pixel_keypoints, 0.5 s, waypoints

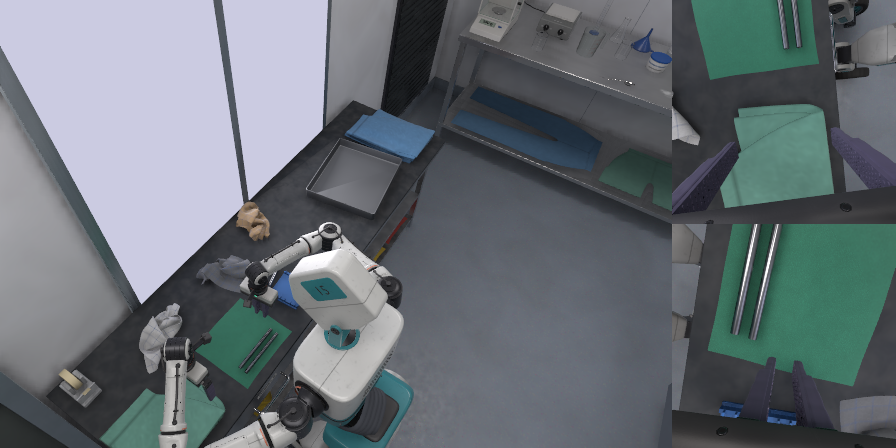R -277 326 1750, -6 63 77, -89 -38 24, 23. L -438 495 1459, -6 62 78, 84 45 -30, 128. Base. Camera 1639, 6 -62 -78

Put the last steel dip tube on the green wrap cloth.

R433547564441577561428570560 L352714500377756500342716500 B500500500
